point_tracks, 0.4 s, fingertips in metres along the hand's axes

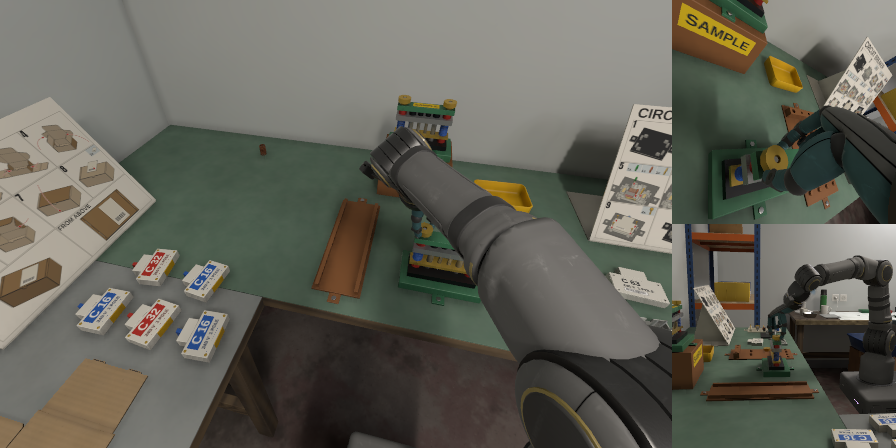R 165 8 589, -1 72 69, 85 -35 38, 13, tips 11 21 104, 14 57 105, 6 37 54. Base. Camera 1345, 0 -73 -69
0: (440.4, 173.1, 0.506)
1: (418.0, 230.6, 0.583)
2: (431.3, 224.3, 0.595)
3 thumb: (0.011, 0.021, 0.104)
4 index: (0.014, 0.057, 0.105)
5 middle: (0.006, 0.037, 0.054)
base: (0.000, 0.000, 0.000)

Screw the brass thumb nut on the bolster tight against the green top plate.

0: (439.1, 173.6, 0.506)
1: (419.1, 226.1, 0.592)
2: (430.1, 229.4, 0.586)
3 thumb: (0.015, 0.035, 0.101)
4 index: (0.014, 0.043, 0.100)
5 middle: (0.006, 0.038, 0.053)
